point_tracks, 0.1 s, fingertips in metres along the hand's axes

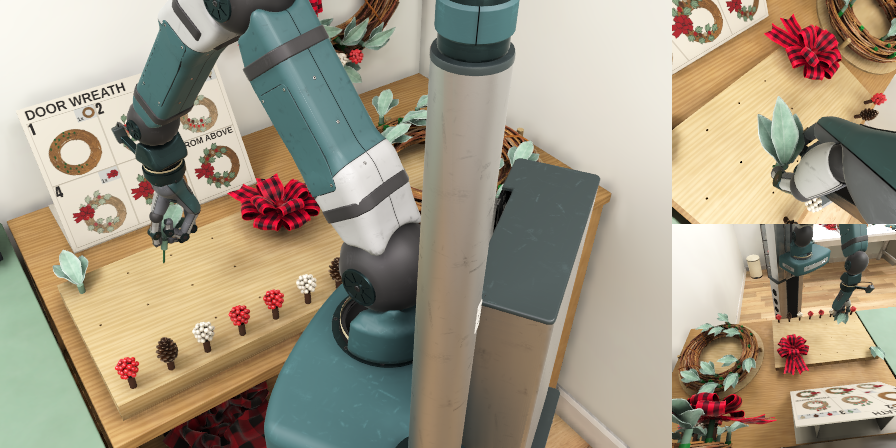R -298 31 1211, -47 84 26, 67 15 73, 0, tips 19 50 119, 17 71 108, 6 43 74. Base. Camera 940, -3 -77 -64
0: (186.7, 179.8, 1.180)
1: (151.4, 240.8, 1.204)
2: (161.6, 242.4, 1.218)
3 thumb: (0.019, 0.050, 0.119)
4 index: (0.017, 0.071, 0.108)
5 middle: (0.006, 0.043, 0.074)
base: (0.000, 0.000, 0.000)

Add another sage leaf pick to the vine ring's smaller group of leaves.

0: (227.0, 175.6, 1.187)
1: (187.6, 230.3, 1.223)
2: (197.9, 233.3, 1.235)
3 thumb: (0.020, 0.057, 0.116)
4 index: (0.017, 0.067, 0.107)
